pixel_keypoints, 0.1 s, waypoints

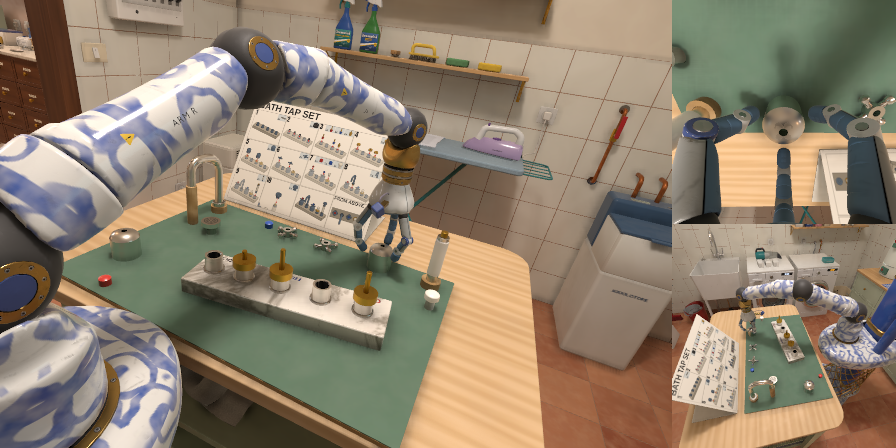R 99 47 795, -12 89 43, -56 -42 71, 64, tips 0 -40 147, 35 20 147, -35 20 147. Base. Camera 440, 13 -89 -44

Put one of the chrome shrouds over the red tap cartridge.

R555461506558553502532523508t500500500i500500500m500500500
